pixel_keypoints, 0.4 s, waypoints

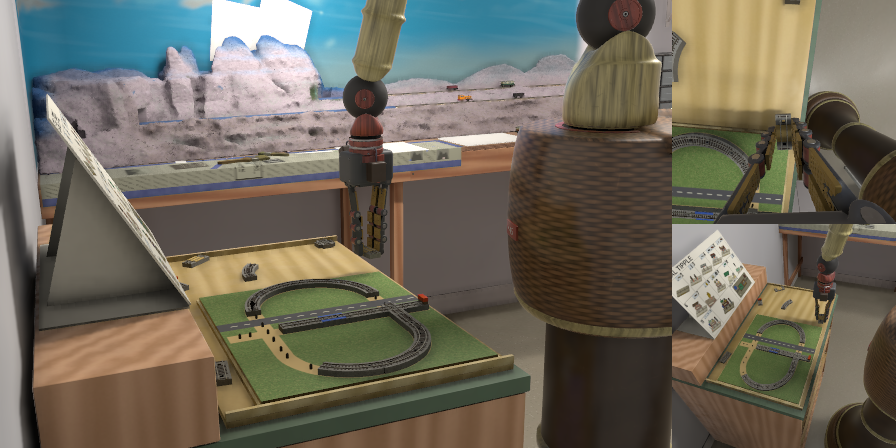R 59 37 1423, 2 97 26, 88 -14 46, 23. Base. Camera 468, -3 -97 -25

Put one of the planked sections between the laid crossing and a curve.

R537457408529559412546555408 B500500500
